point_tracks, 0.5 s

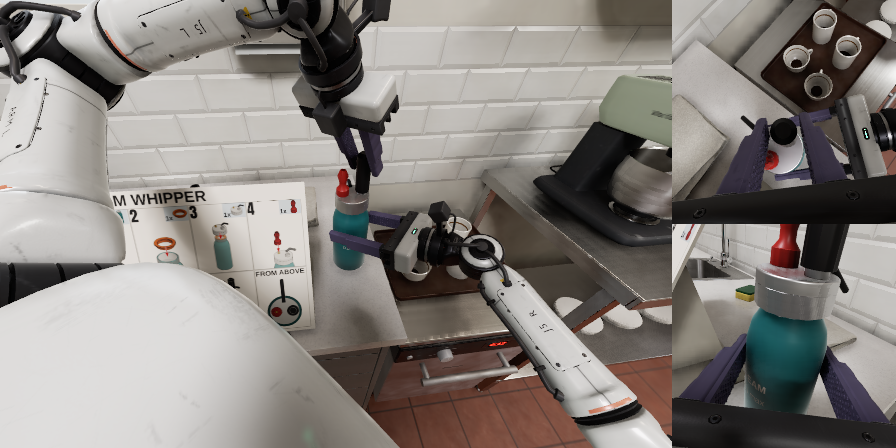R 24 2 520, -81 -20 55, 56 -55 63, 78. L 53 -109 424, 31 37 88, 80 39 -45, 36. Base. Head 43 41. Camera 1366, 0 -75 -66
0: (397.3, 236.6, 0.455)
1: (333.5, 236.9, 0.490)
2: (356.6, 212.7, 0.551)
10: (347.0, 110.8, 0.318)
11: (378.0, 167.5, 0.411)
12: (351.6, 159.0, 0.436)
base: (0.000, 0.000, 0.000)
head: (0.746, 0.723)

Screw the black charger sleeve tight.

0: (397.3, 236.6, 0.455)
1: (334.8, 235.3, 0.493)
2: (355.4, 213.9, 0.548)
10: (359.3, 89.3, 0.324)
11: (377.0, 164.5, 0.405)
12: (350.2, 156.1, 0.430)
